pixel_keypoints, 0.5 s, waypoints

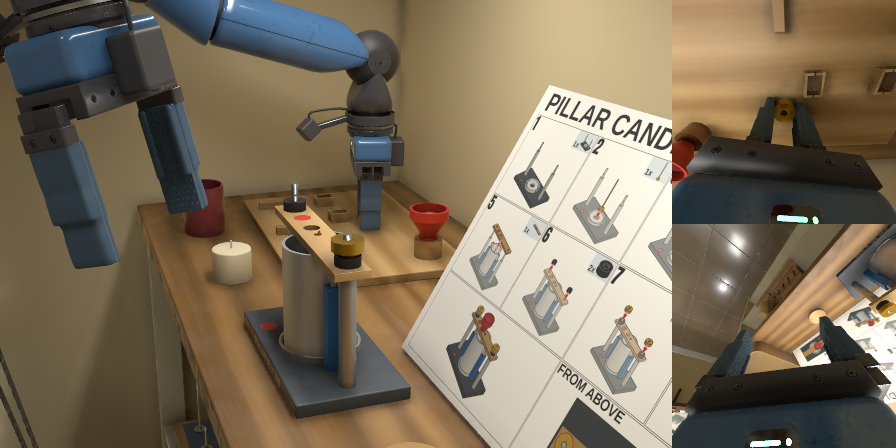R -125 -4 550, 24 94 25, 37 -33 87, 94. L 47 -10 1215, 0 95 32, -5 -32 95, 28. Base. Camera 1254, 0 -95 -32

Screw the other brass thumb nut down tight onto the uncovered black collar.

R248215500 L530327480528451470530457491 B500500500
